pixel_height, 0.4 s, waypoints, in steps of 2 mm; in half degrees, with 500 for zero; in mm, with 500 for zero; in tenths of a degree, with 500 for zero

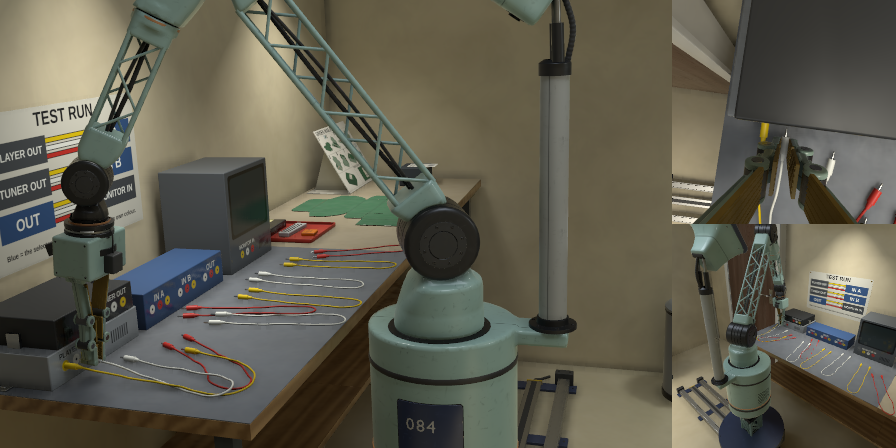R -497 580 1519, -10 99 3, 33 0 94, 11. Base. Camera 1434, -1 23 97, 100 5 0

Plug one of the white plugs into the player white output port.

R083350427500500500489 B500500500
